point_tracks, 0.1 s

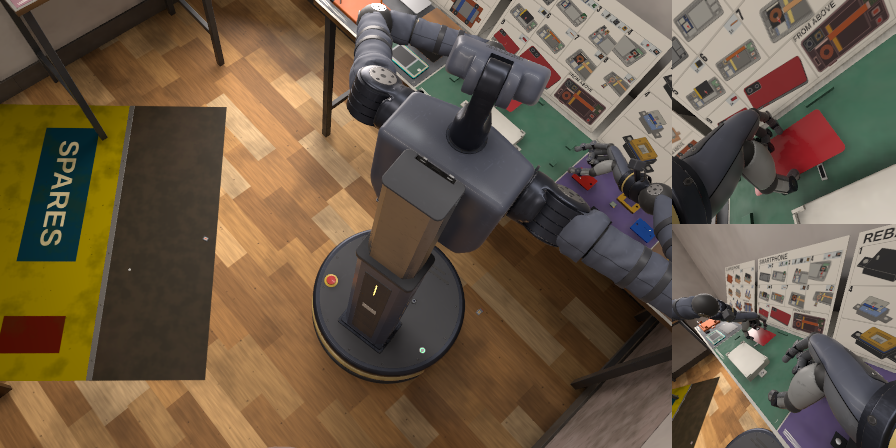R 604 -162 1428, -74 -6 67, 40 -83 38, 32, tips 15 15 124, 15 79 126, 6 43 75, -10 40 66, -21 39 59. L 478 -402 1663, -4 41 91, -75 59 -30, 40, tips 15 -10 119, 15 -86 120, 6 -44 68, -10 -41 60, -22 -40 54. Base. Camera 2164, 4 -40 -92
0: (627.9, 157.4, 1.348)
1: (573.4, 166.6, 1.418)
2: (578.5, 150.2, 1.438)
3: (0.015, 0.015, 0.124)
4: (0.015, 0.079, 0.126)
5: (0.006, 0.043, 0.075)
6: (-0.010, 0.040, 0.066)
7: (-0.021, 0.039, 0.059)
10: (512.3, 57.6, 1.553)
11: (491.9, 90.5, 1.654)
12: (505.7, 79.8, 1.672)
13: (0.015, -0.010, 0.119)
14: (0.015, -0.086, 0.120)
15: (0.006, -0.044, 0.068)
16: (-0.010, -0.041, 0.060)
17: (-0.022, -0.040, 0.054)
base: (0.000, 0.000, 0.000)

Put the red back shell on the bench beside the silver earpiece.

0: (628.0, 157.5, 1.347)
1: (573.5, 166.7, 1.418)
2: (578.6, 150.2, 1.437)
3: (0.014, 0.014, 0.124)
4: (0.014, 0.079, 0.126)
5: (0.005, 0.043, 0.074)
6: (-0.010, 0.041, 0.066)
7: (-0.022, 0.039, 0.059)
10: (513.2, 56.9, 1.554)
11: (494.5, 88.6, 1.657)
12: (504.8, 80.5, 1.671)
13: (0.015, -0.012, 0.119)
14: (0.015, -0.082, 0.120)
15: (0.006, -0.044, 0.067)
17: (-0.021, -0.040, 0.054)
